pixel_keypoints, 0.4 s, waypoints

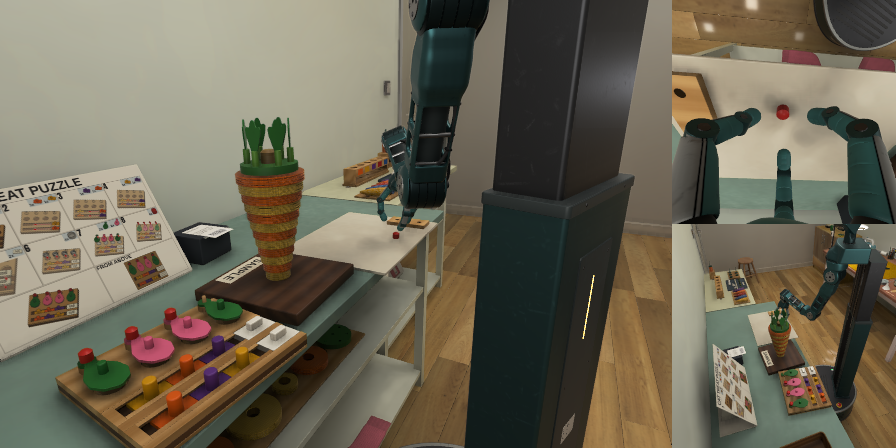R 178 -11 1204, -15 91 38, -81 10 -58, 63, tips 0 -40 153, 35 20 152, -34 20 152. Base. Camera 1185, -3 -95 -30

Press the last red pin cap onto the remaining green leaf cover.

R559432510569489503547497502i500500500m499500499 B500500500
